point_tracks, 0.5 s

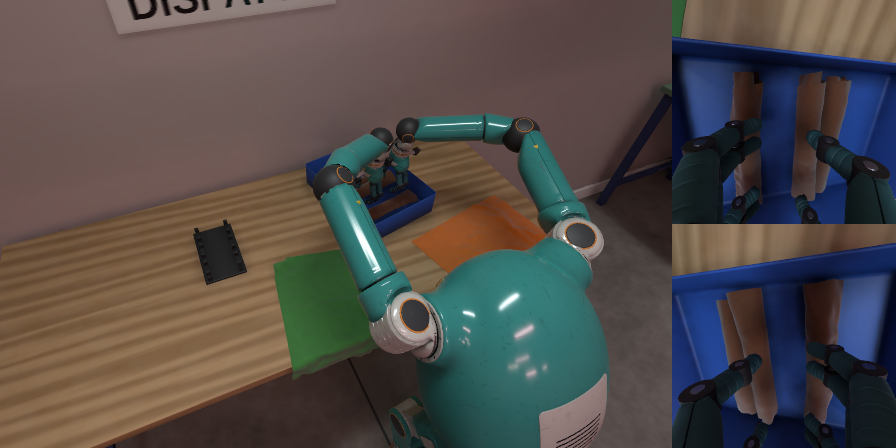R 178 -143 1373, -13 53 84, 55 74 -39, 48, tips 0 -33 145, 12 33 147, -12 32 146. L 92 -105 1332, -13 54 83, -56 -74 39, 48, tips 0 33 145, 12 -32 147, -12 -32 147. Base. Camera 977, 1 -69 -72
0: (397.4, 156.0, 1.272)
1: (382.2, 172.9, 1.386)
2: (394.4, 187.3, 1.360)
3: (0.000, -0.033, 0.145)
4: (0.012, 0.033, 0.147)
5: (-0.012, 0.032, 0.146)
10: (370.8, 166.5, 1.232)
11: (357.2, 183.3, 1.345)
12: (369.5, 198.2, 1.319)
13: (0.000, 0.033, 0.145)
14: (0.012, -0.032, 0.147)
15: (-0.012, -0.032, 0.147)
base: (0.000, 0.000, 0.000)

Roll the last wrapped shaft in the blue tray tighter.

0: (403.0, 162.3, 1.268)
1: (387.8, 179.8, 1.381)
2: (400.3, 193.9, 1.352)
3: (0.000, -0.034, 0.145)
4: (0.012, 0.032, 0.147)
5: (-0.012, 0.033, 0.147)
10: (376.7, 172.8, 1.227)
11: (363.0, 190.2, 1.340)
12: (375.6, 204.9, 1.312)
13: (0.000, 0.034, 0.145)
